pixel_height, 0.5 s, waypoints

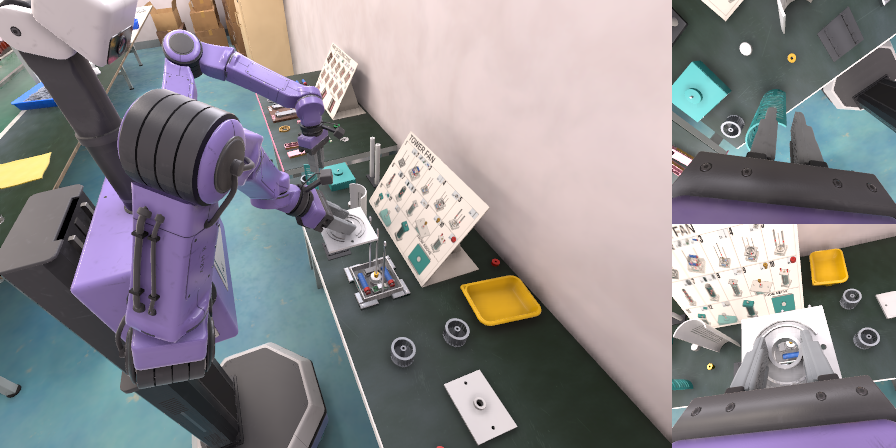R -13 532 562, 70 68 22, 30 0 -96, 41. L -101 589 887, 0 100 0, -53 0 -85, 21. Base. Camera 812, -5 69 72, 100 7 0

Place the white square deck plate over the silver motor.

R376220255501499500490 L316166222 B500500500
